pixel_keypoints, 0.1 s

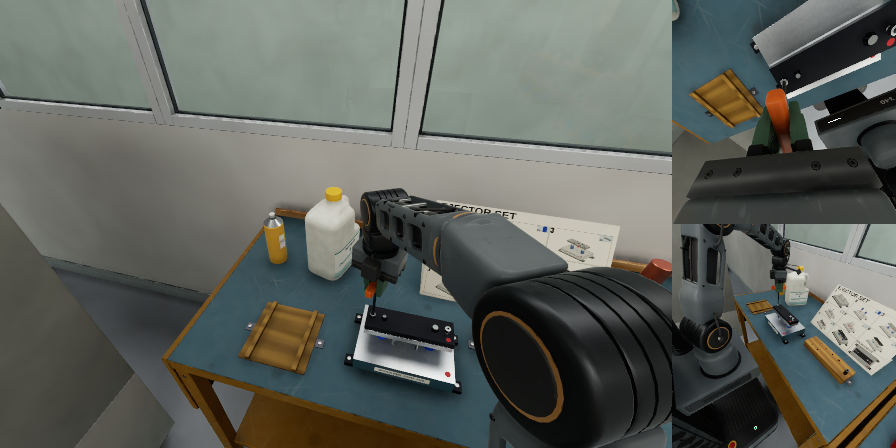R 85 127 621, 0 81 59, 85 31 -42, 15. Base. Camera 687, 0 -80 -59

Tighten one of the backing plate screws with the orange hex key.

R544523500534586495544592505 B500500500
